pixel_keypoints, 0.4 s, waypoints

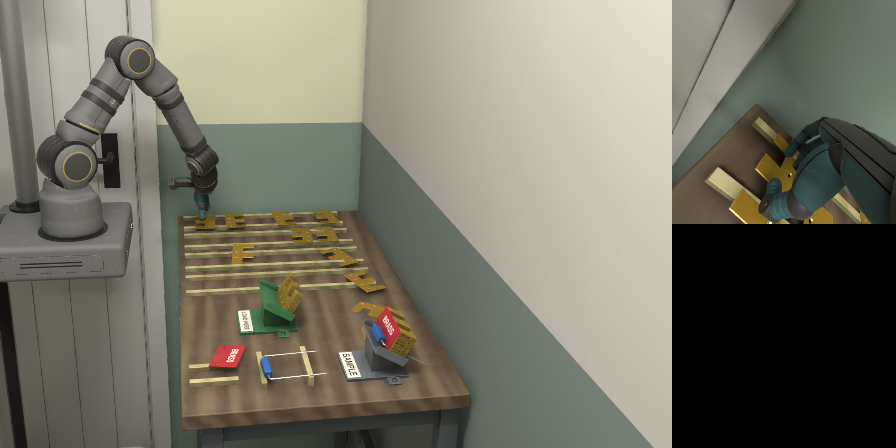R -351 -16 2130, -1 94 34, -10 -34 93, 18, tips 14 18 91, 14 61 91, 6 37 62. Base. Camera 1626, 3 -93 -36

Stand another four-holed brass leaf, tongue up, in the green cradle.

R365431502367499504367493500t500500500i500500500m500500500 B500500500
